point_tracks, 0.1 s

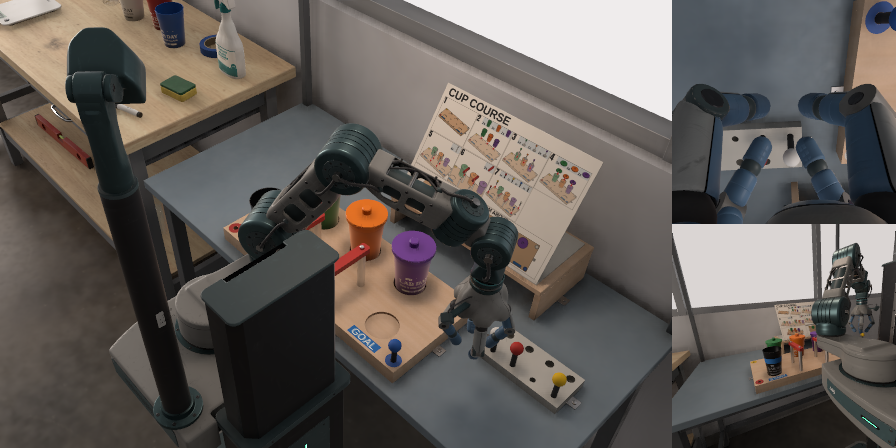R 269 225 1393, -1 74 68, 10 -67 73, 42, tips 0 -30 158, 31 0 158, 0 30 157, -31 0 158. Base. Camera 1226, 0 -74 -68
0: (481.4, 297.2, 1.312)
1: (473.1, 350.6, 1.370)
2: (471.7, 325.7, 1.416)
3: (0.000, -0.030, 0.158)
4: (0.031, 0.000, 0.158)
5: (0.000, 0.030, 0.157)
6: (-0.031, 0.000, 0.158)
base: (0.000, 0.000, 0.000)

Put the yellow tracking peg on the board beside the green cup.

0: (509.4, 305.3, 1.310)
1: (500.1, 358.4, 1.369)
2: (498.4, 333.2, 1.414)
5: (0.000, 0.030, 0.158)
6: (-0.030, 0.000, 0.158)
